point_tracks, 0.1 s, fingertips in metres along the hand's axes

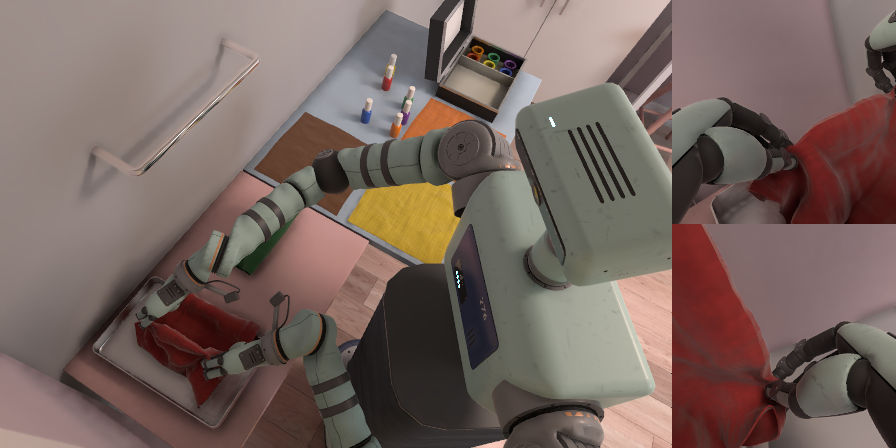R -362 181 893, -58 44 69, -57 39 -72, 0, tips 16 45 102, 19 55 104, 4 38 104. L -226 255 867, -67 22 71, 63 -34 70, 0, tips 14 -51 101, 18 -61 105, 3 -57 104. Base. Camera 969, 11 -50 -86
0: (169.7, 295.5, 0.810)
1: (154.1, 312.8, 0.900)
2: (145.3, 318.3, 0.885)
3 thumb: (0.016, 0.045, 0.102)
4 index: (0.019, 0.055, 0.104)
5 middle: (0.004, 0.038, 0.104)
10: (249.9, 356.6, 0.782)
11: (220.3, 354.6, 0.874)
12: (211.8, 360.4, 0.860)
13 thumb: (0.014, -0.051, 0.101)
14 index: (0.018, -0.061, 0.105)
15 middle: (0.003, -0.057, 0.104)
base: (0.000, 0.000, 0.000)

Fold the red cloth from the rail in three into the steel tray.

0: (177.1, 291.3, 0.835)
1: (163.7, 307.2, 0.929)
2: (155.3, 312.7, 0.915)
3 thumb: (0.016, 0.061, 0.092)
4 index: (0.018, 0.042, 0.100)
5 middle: (0.004, 0.031, 0.100)
10: (255.0, 352.2, 0.806)
11: (228.5, 348.0, 0.903)
12: (220.0, 353.5, 0.890)
13 thumb: (0.017, -0.066, 0.091)
14 index: (0.017, -0.049, 0.102)
15 middle: (0.004, -0.052, 0.103)
